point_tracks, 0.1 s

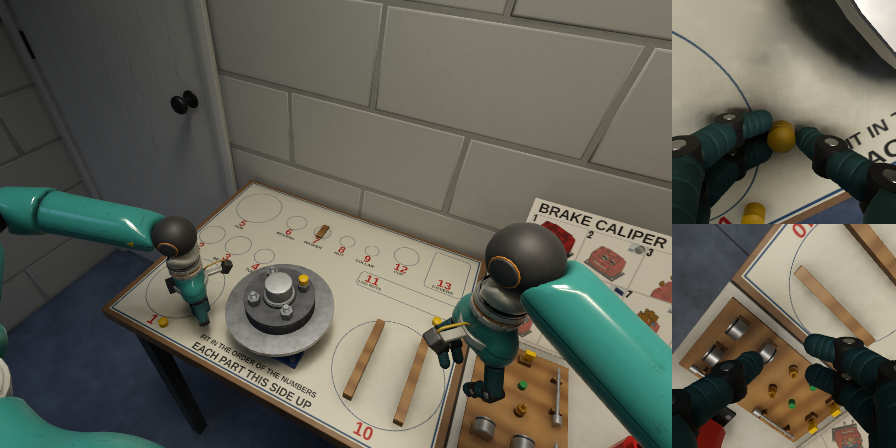R 177 209 522, -4 74 67, -34 -64 69, 27, tips 0 -23 145, 12 21 146, -12 22 146. L -288 193 797, -4 74 68, 46 62 -64, 15, tips 0 17 146, 12 -16 147, -12 -15 147. Base. Camera 710, 5 -74 -67
0: (486.9, 322.9, 0.443)
1: (470.1, 386.7, 0.506)
2: (450.9, 356.0, 0.539)
3: (0.000, -0.023, 0.145)
4: (0.012, 0.021, 0.146)
5: (-0.012, 0.022, 0.146)
10: (189.0, 277.4, 0.716)
11: (203.3, 319.2, 0.786)
12: (199.6, 306.6, 0.808)
13: (0.000, 0.017, 0.146)
14: (0.012, -0.016, 0.147)
15: (-0.012, -0.015, 0.147)
base: (0.000, 0.000, 0.000)

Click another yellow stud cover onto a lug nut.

0: (486.9, 322.8, 0.443)
1: (470.2, 386.8, 0.506)
2: (450.8, 355.9, 0.539)
4: (0.012, 0.022, 0.146)
10: (188.9, 277.5, 0.716)
11: (202.5, 316.6, 0.791)
12: (200.4, 309.4, 0.803)
13: (0.000, 0.013, 0.146)
14: (0.012, -0.011, 0.147)
15: (-0.012, -0.011, 0.147)
